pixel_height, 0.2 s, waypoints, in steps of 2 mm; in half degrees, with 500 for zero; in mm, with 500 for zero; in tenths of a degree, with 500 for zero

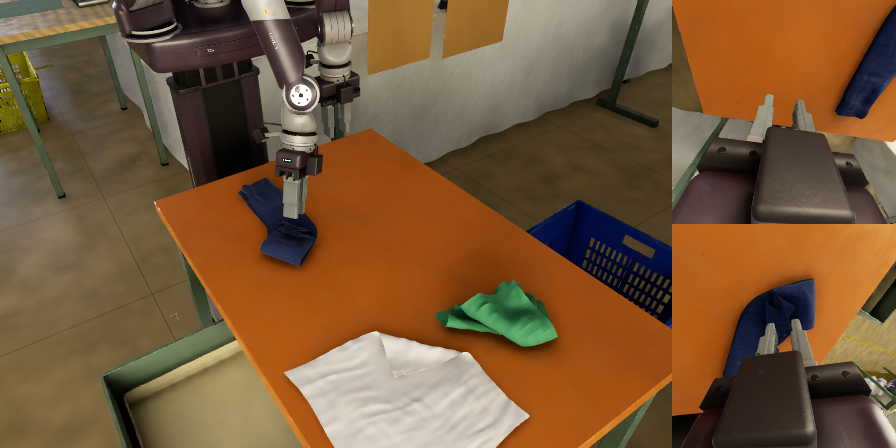R -100 611 826, -12 95 -30, -32 -33 -89, 22. L -15 559 1055, -1 100 0, -84 0 -54, 30. Base. Camera 1481, -2 62 79, 100 3 0

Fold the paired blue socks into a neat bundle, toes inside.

R288206444523491494500 L336127461500500500500 B500500500
